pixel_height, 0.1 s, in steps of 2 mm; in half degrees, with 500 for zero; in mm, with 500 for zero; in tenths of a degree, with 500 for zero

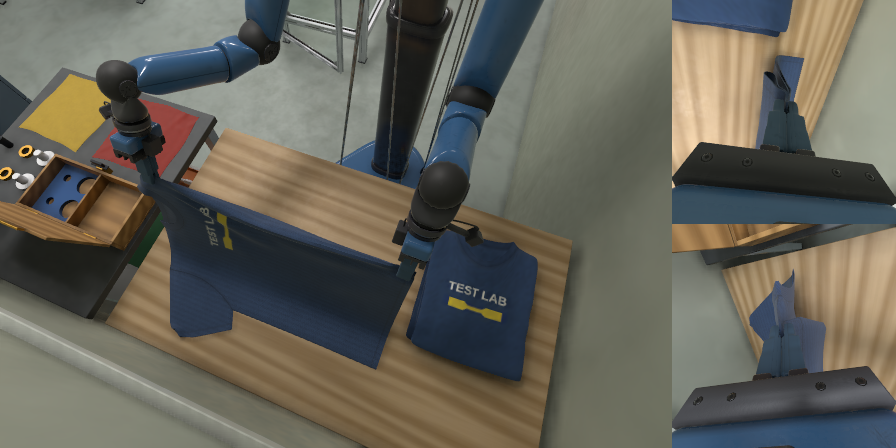R -462 690 403, -16 91 -39, 34 42 84, 4. L 113 690 171, -16 91 -39, -34 -42 -84, 4. Base. Camera 1759, -4 93 37, 100 4 0

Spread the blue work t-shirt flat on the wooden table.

R153174531499500501496 L405267531500500500496
